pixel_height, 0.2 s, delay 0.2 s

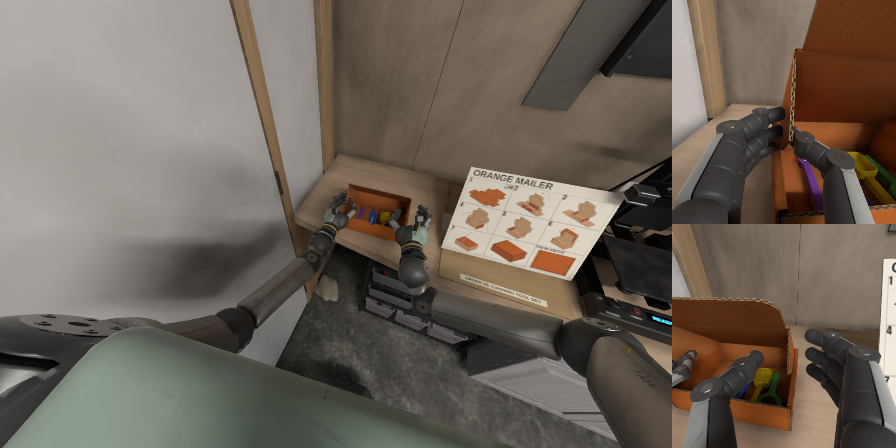R 241 547 504, 18 10 98, 98 -6 -17, 48, tips 0 -33 145, 23 32 146, 0 33 147, -23 33 146. L 48 616 638, 44 -5 90, 90 0 -44, 0, tips 0 9 143, 23 -7 146, 0 -7 146, -23 -15 146. Base. Camera 718, 0 77 64, 100 0 0

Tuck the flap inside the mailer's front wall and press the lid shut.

R408207205485487483502t500499500i500500500m500500500r500500500 L347199102500500500500t500491495i500507497m500510496r500505498 B500500500
